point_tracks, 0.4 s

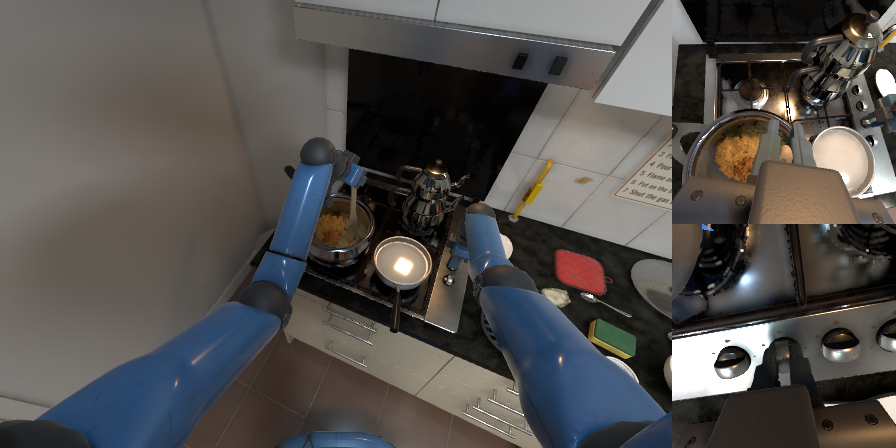R 385 125 972, -1 65 76, 41 -69 59, 16. L 62 -124 817, 44 8 90, 77 49 -42, 14. Base. Head 0 50. Camera 911, 0 -64 -77
0: (465.2, 238.9, 0.881)
1: (451.8, 265.5, 0.961)
2: (453.8, 257.0, 0.983)
10: (339.0, 167.1, 0.709)
11: (362.5, 180.5, 0.810)
12: (352.7, 175.3, 0.824)
base: (0.000, 0.000, 0.000)
head: (0.001, 0.872)

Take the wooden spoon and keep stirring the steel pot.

0: (465.4, 238.7, 0.881)
1: (452.5, 263.4, 0.967)
2: (453.6, 258.6, 0.979)
10: (339.3, 167.1, 0.710)
11: (360.7, 179.4, 0.813)
12: (354.8, 176.2, 0.822)
head: (0.004, 0.871)
